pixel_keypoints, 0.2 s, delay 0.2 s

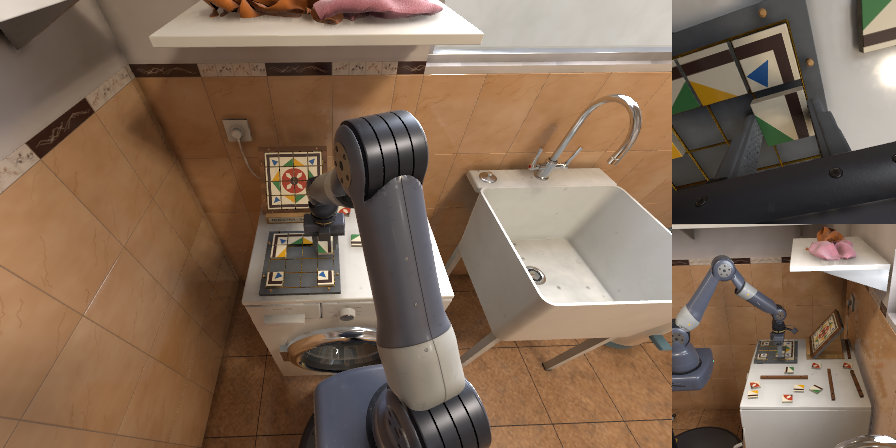R -32 66 830, 0 67 75, 100 -3 3, 44. Base. Camera 711, 0 -66 -75

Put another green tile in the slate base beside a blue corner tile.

R487495512480534510498533510 B500500500
